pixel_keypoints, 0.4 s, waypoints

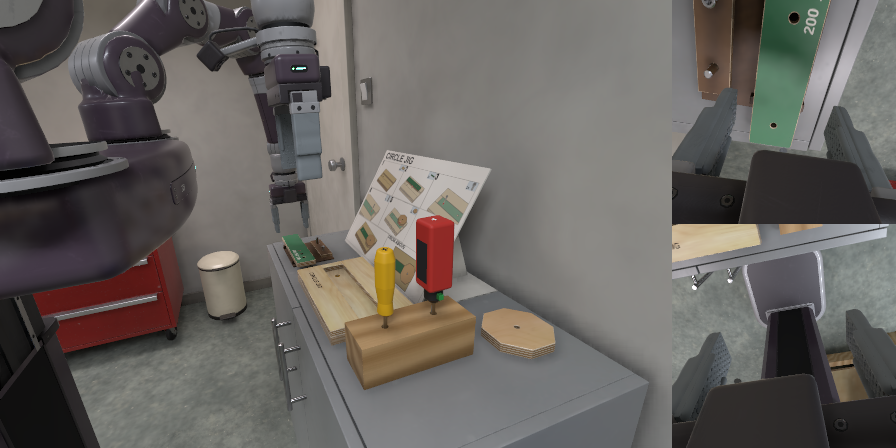R -48 -78 438, 7 95 31, 32 28 -90, 94. L -128 4 969, 7 94 32, -95 17 -28, 72. Base. Camera 1183, -7 -95 -32

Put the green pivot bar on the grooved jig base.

R452259500454402500474418500 L453465513442528513473520513
